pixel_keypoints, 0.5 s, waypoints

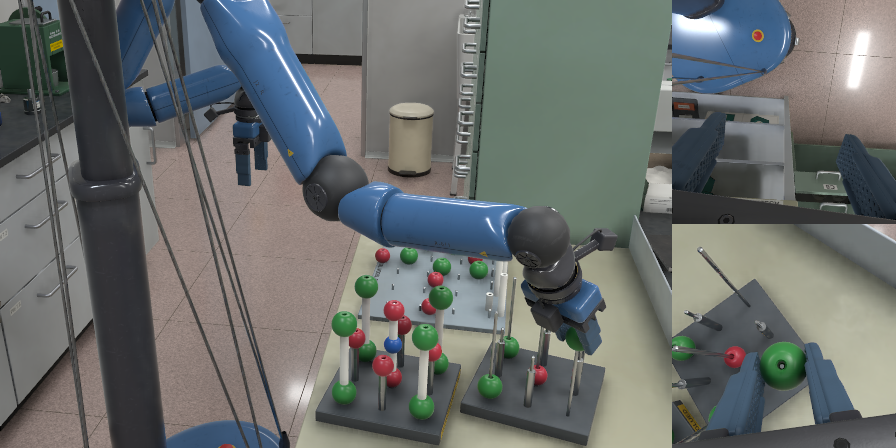R 342 158 1119, 42 64 65, 63 32 -71, 36. L -186 -116 1772, 0 91 40, 27 -39 88, 94. Base. Camera 761, 0 -91 -41

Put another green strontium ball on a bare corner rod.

R712675534718730529746754534 L414344500
